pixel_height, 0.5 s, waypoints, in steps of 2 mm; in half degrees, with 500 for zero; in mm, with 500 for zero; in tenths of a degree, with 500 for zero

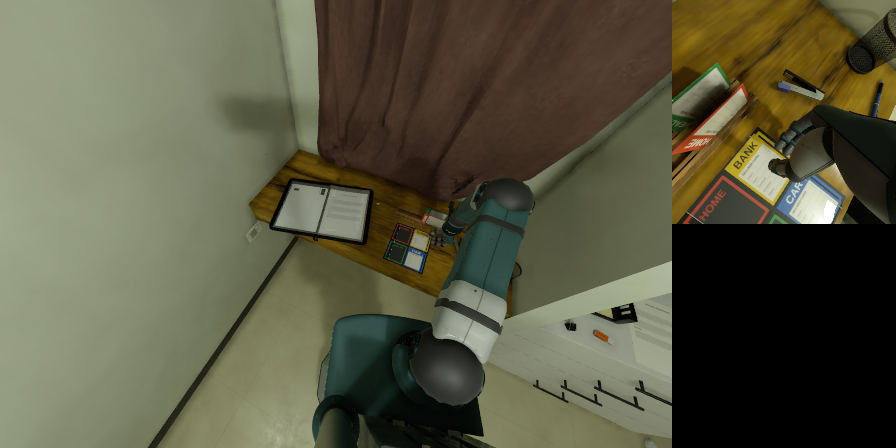R 442 884 535, -49 80 36, 74 59 -31, 16, tips 15 31 124, 21 61 125, 4 63 126. Base. Camera 1734, 0 82 57, 100 0 0

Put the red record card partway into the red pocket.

R432230439510439480499t500500500i500500501m500499500 B500500500
